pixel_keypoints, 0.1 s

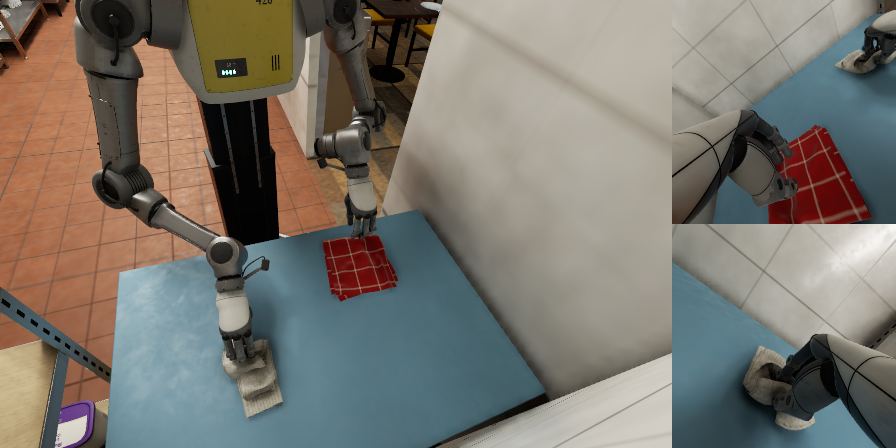R -210 297 749, 0 89 46, 27 44 -86, 6, tips 16 38 135, 26 59 136, 7 61 135, -11 56 132. L 49 10 893, -10 66 75, -35 -72 59, 28, tips 15 -28 134, 25 -73 136, 7 -73 135, -11 -73 132. Base. Camera 1642, 10 -66 -75

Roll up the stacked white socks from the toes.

R403630504410683501410693509t502519494i498490496m500496499r500499500 L523458500512494502521515497t500500500i500499500m500500500 B500500500
